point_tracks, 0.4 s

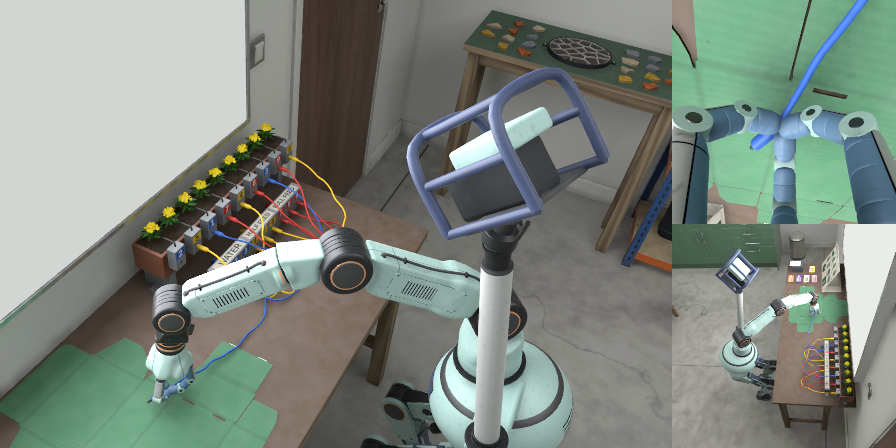R -364 367 1359, -18 80 57, 71 51 -49, 0, tips 0 -11 132, 2 3 133, -7 5 132. Base. Camera 1228, 8 -75 -65
0: (169.1, 354.1, 1.290)
1: (165.0, 388.6, 1.364)
2: (170.3, 394.5, 1.354)
3: (0.000, -0.011, 0.132)
4: (0.002, 0.003, 0.133)
5: (-0.007, 0.005, 0.132)
base: (0.000, 0.000, 0.000)

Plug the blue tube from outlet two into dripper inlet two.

0: (174.6, 340.5, 1.288)
1: (168.2, 373.0, 1.367)
2: (176.5, 384.3, 1.347)
3: (0.000, 0.008, 0.117)
4: (-0.022, -0.012, 0.105)
5: (0.015, -0.008, 0.108)
